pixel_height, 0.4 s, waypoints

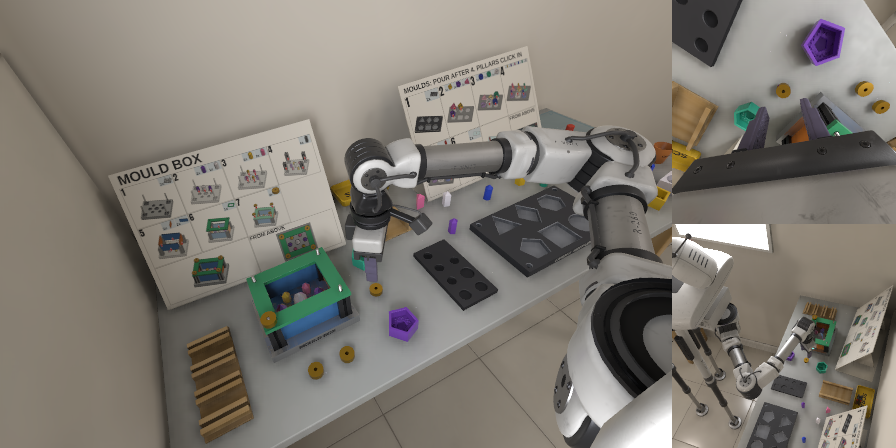R 18 506 430, 0 100 0, -23 0 -97, 45. Base. Camera 597, -7 67 74, 99 11 0

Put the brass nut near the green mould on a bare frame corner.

R375283028500458500500 B500500500
